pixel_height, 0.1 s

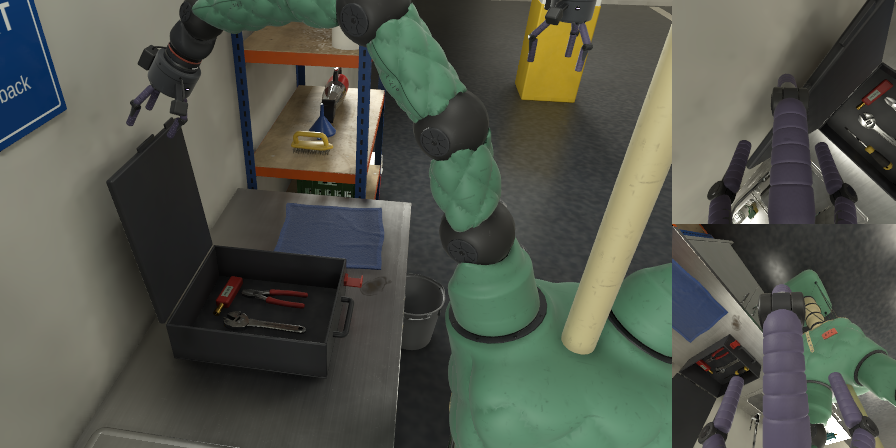R 476 329 1094, 0 100 0, 99 0 -16, 102. L -365 401 950, -56 82 9, 54 28 79, 78. Camera 927, 0 56 83, 100 0 0

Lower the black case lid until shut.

R557062598500500500500 L147128506500500500494
